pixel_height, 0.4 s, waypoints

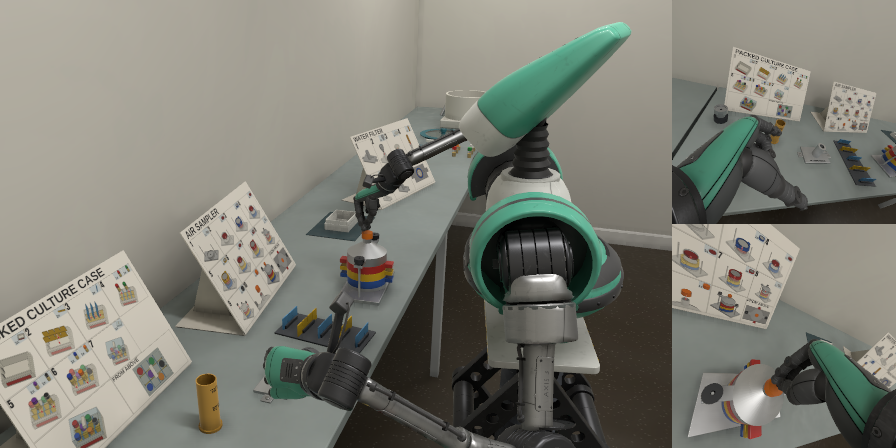R 79 640 1623, 1 100 1, -70 0 72, 0, tips 16 48 122, 26 47 124, 6 48 124, -10 42 57, -22 42 52. L -63 586 878, 16 57 81, 98 1 -19, 68, tips 15 9 124, 15 -103 125, 6 -44 74, -10 -40 66, -21 -39 60. Base. Camera 828, 0 36 93, 100 1 0

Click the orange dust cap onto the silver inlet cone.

R366225189500500500533t499474503i499523501m500523501r500498506l501498507 L300362242500500500499t500500500i500500500m500500500r500500500l500500500 B500500500
